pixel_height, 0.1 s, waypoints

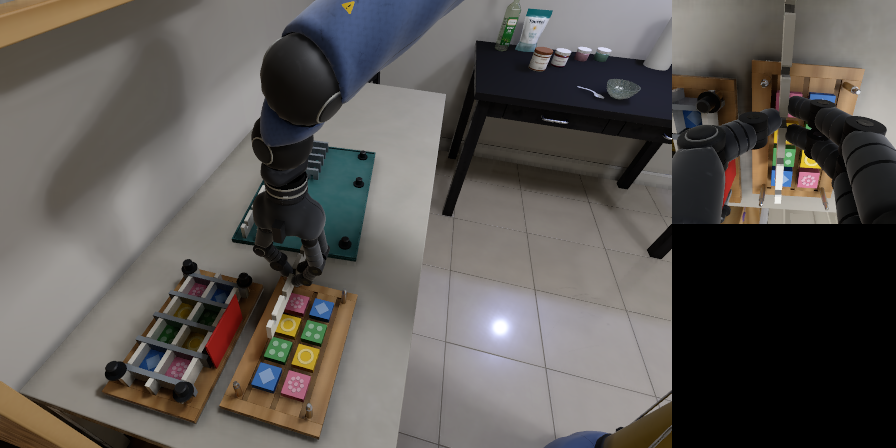R -61 506 400, 0 100 1, 97 1 -25, 3, tips 0 -14 176, 15 11 179, -15 12 178. Base. Camera 623, 2 70 71, 100 -3 0

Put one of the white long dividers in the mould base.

R294292118498492500498t500509497i500492497m500494498 B500500499
